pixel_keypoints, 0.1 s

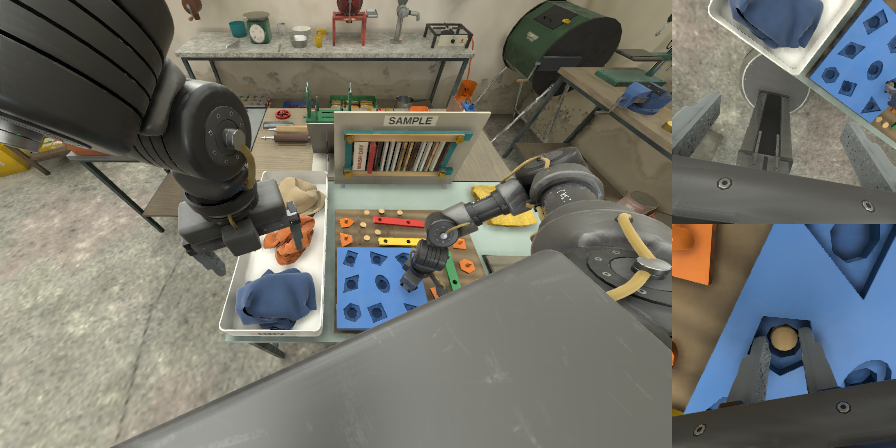R 253 205 772, 0 59 81, -73 56 -40, 28. L -118 46 348, 0 59 81, 93 -31 22, 110. Camera 789, 0 -59 -81

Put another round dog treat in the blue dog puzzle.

R582565498577578501567595495 L394466501
